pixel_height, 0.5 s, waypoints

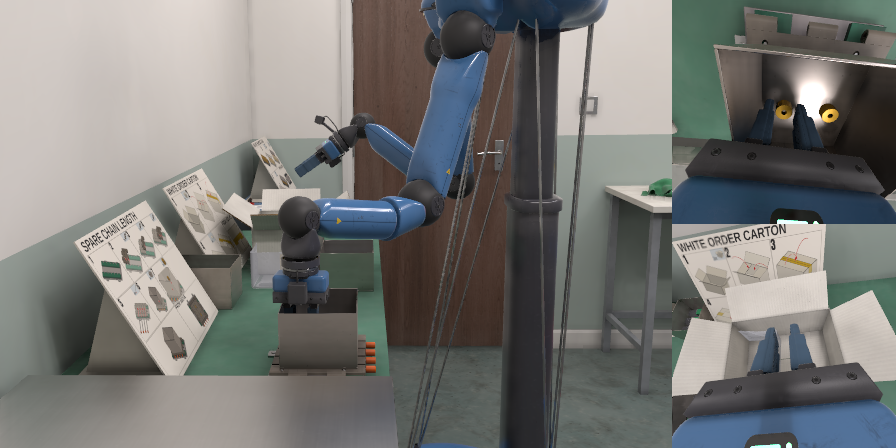R -107 245 2041, -82 57 -6, -7 0 100, 19. L -68 451 1212, 0 100 0, 99 0 -12, 29. Base. Camera 512, 0 19 98, 100 1 0

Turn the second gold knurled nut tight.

R299170266500500500500 L301338060500502500471
